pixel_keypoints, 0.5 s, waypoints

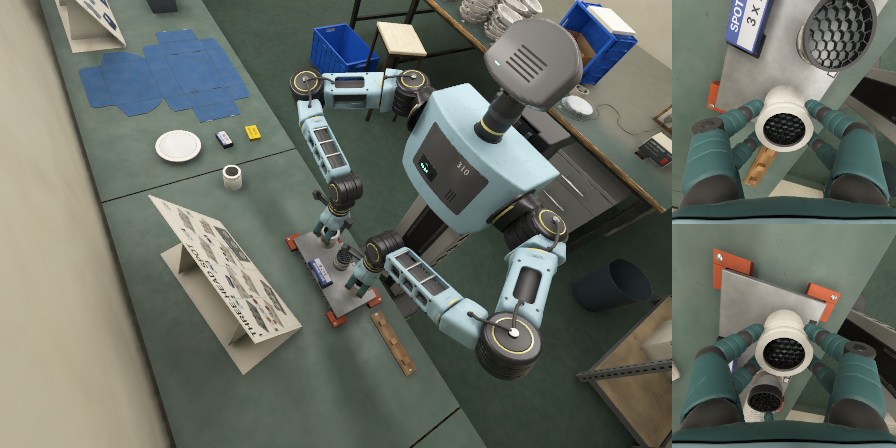R -19 26 1001, -19 51 84, 65 -57 50, 39, tips 19 -28 131, 19 28 131, -19 29 131, -19 -29 131. L 69 165 937, -19 51 84, 55 -65 52, 41, tips 19 29 130, 19 -28 131, -19 -28 131, -19 29 131. Base. Camera 944, 19 -51 -84

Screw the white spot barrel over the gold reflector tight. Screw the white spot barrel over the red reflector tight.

R501479500486507516500516486t500509498i500484496m500484496r500516496 L535558501530587486515580517t499491498i501517496m501516496r501487497 B500500500
